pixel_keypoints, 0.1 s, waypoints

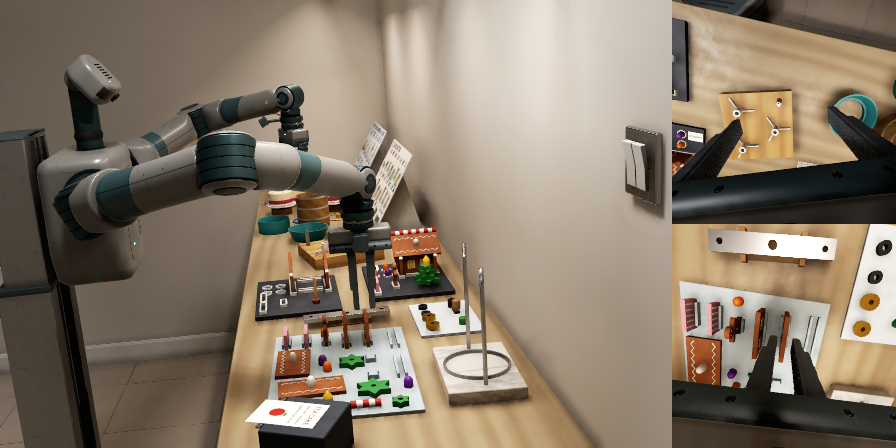R 60 166 1660, 8 97 24, 100 -9 1, 21. L -116 -122 2359, 8 97 23, -40 -18 90, 128. Base. Camera 643, -8 -97 -23

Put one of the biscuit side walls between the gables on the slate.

R523545502 L457379500452434500469443500 B500500500
